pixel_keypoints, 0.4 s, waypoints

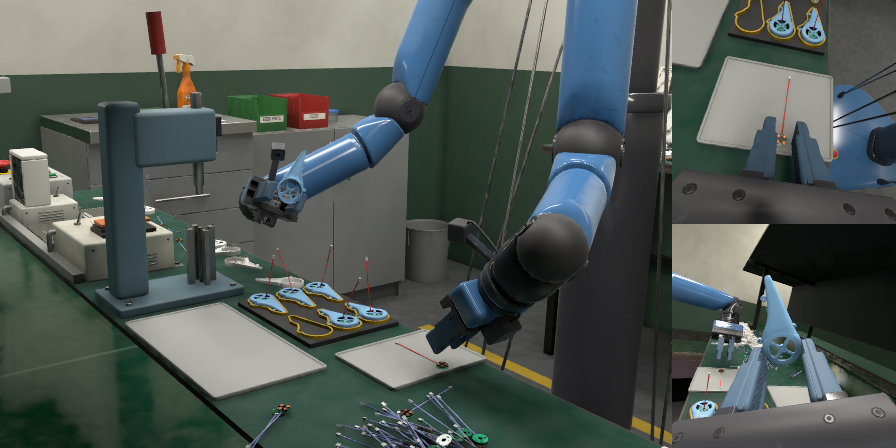R -79 -43 1223, 28 -1 -96, -90 -36 -26, 39. L 142 147 1007, -41 54 73, 82 -13 56, 20. Base. Camera 426, 1 -97 -24

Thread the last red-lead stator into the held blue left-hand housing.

R434463500455461496443455504 L655621511 B500500500
